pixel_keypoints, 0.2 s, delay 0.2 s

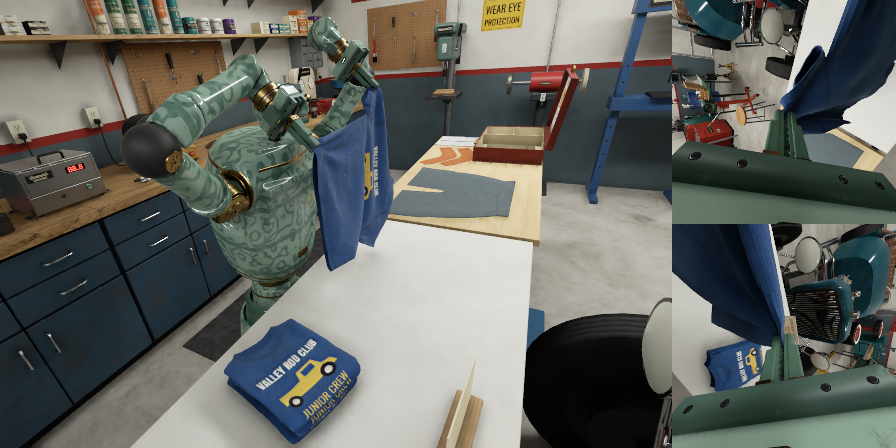R -52 -174 744, 69 73 -2, 55 -54 -64, 3. L 107 -397 977, 69 72 -3, -54 54 64, 3. Base. Camera 631, -8 -89 -45

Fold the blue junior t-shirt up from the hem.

R438317505476375494479366500 L506249500534293492537286497 B500500500
